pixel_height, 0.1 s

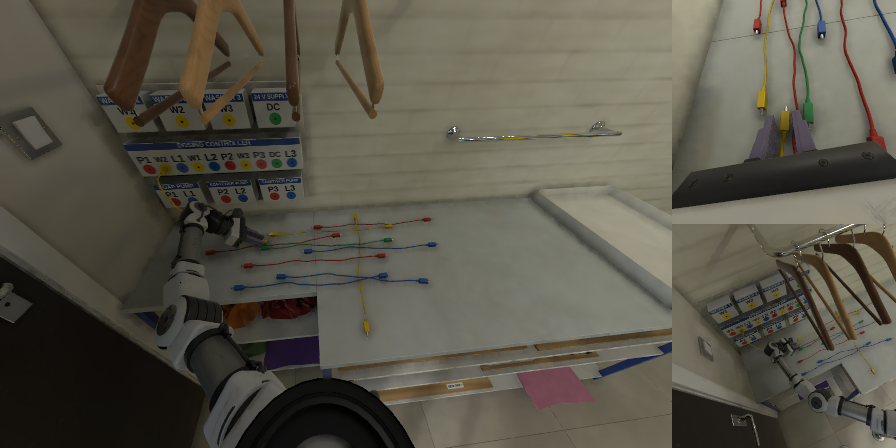R -275 589 571, 68 70 20, 28 1 -96, 23. Base. Camera 608, 0 67 75, 100 0 0

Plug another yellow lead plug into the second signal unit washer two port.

R259239018500500500500 B500500500
